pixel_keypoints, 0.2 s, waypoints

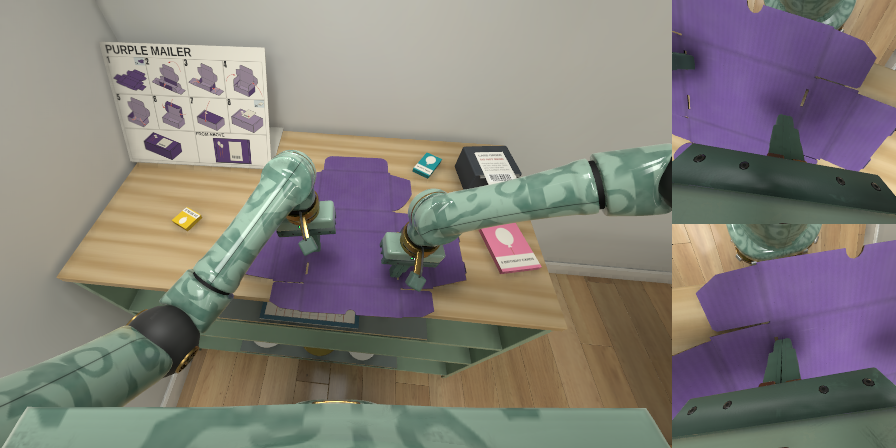R 131 104 638, -15 56 82, -99 -8 -12, 0. L -45 46 625, 13 57 81, -99 6 12, 0. Base. Head 0 55. Camera 1397, 0 -57 -82

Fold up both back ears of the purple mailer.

R575519483562562486550561485 L439474502451526502460525501 B500500500
